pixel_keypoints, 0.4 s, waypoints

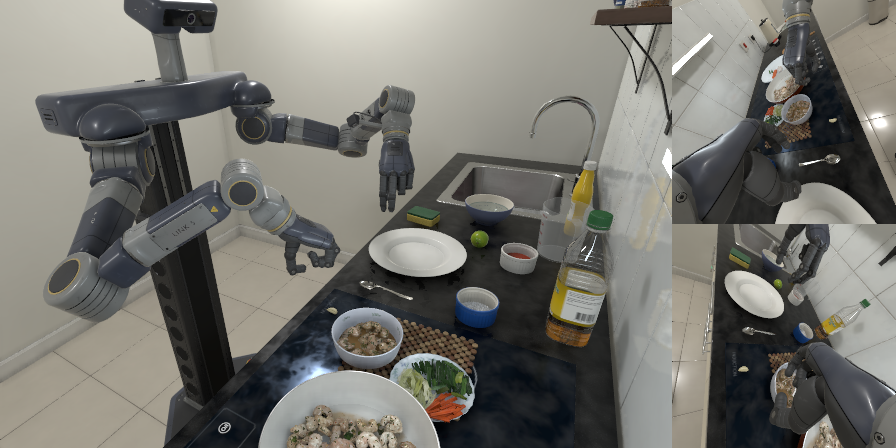R -45 94 758, 3 90 44, 93 -19 32, 14, tips 17 26 106, 18 68 107, 6 43 74, -10 40 66, -21 39 59. L 121 -55 903, 3 90 44, 12 -44 89, 50, tips 15 -13 124, 24 -76 125, 6 -80 125, -10 -40 66, -22 -39 60. Camera 1489, -3 -90 -44

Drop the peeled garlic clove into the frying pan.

R483504561477587551493577562t500498500i500502501m501500501r500500501l500500501 L547415515549481504541495523t500494500i500508500m500508500r500500500l500500500
